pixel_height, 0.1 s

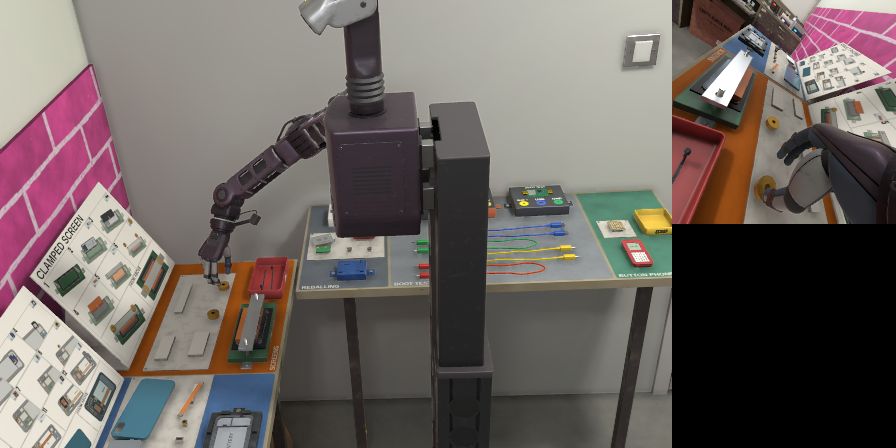R -372 1024 1499, 0 100 0, -47 0 -88, 37, tips 13 14 105, 20 64 105, 5 64 105, -8 34 55, -18 33 50. Base. Camera 1072, -4 51 86, 100 8 0

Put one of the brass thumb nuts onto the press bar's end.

R221278035500500500499t500500500i500500500m500500500r500500500l500500499 B500500500
